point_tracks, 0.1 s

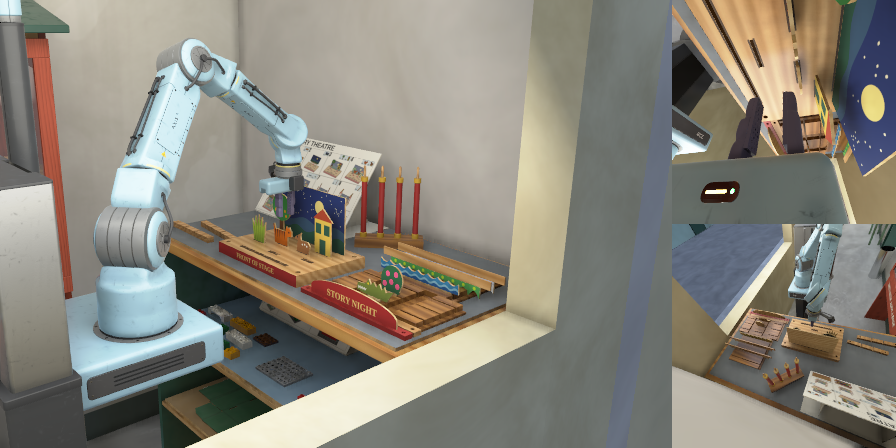R -119 -35 1736, -1 96 28, 75 -18 63, 24. Camera 603, 1 -96 -28
0: (287.3, 162.5, 1.702)
1: (281.0, 210.6, 1.722)
2: (294.8, 207.7, 1.750)

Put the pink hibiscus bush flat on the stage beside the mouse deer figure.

0: (302.3, 167.8, 1.667)
1: (295.7, 216.8, 1.687)
2: (309.5, 213.7, 1.715)
